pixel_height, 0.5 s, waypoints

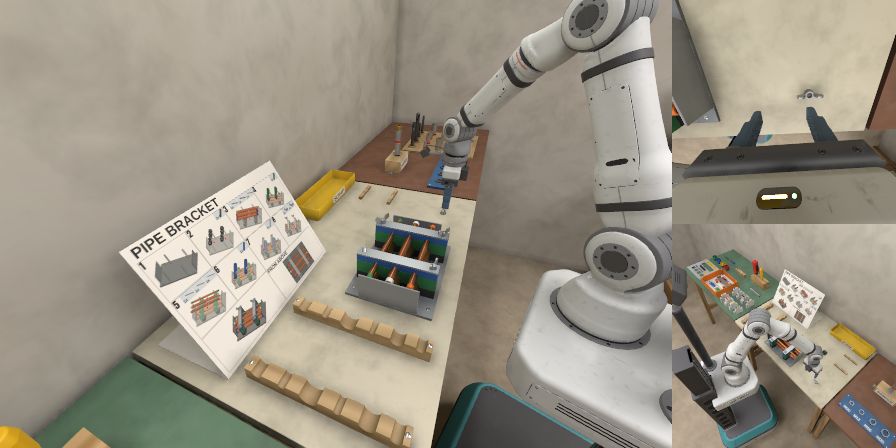R 335 476 860, 0 100 0, 39 0 92, 63. Base. Camera 558, -2 54 84, 100 4 0

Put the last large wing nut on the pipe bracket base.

R445200048500504500500 B500500500
